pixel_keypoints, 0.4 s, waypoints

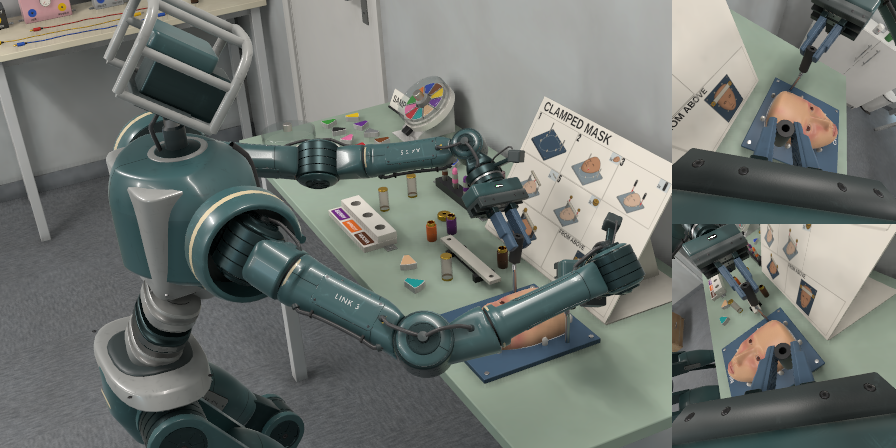R 396 101 1622, -6 17 98, 100 5 6, 20. L 330 33 1776, 37 86 -36, -85 17 -49, 21. Base. Camera 1024, -11 -88 -47

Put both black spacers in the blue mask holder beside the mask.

R757580504728592504739593503 L651449500675533503683531497 B500500500
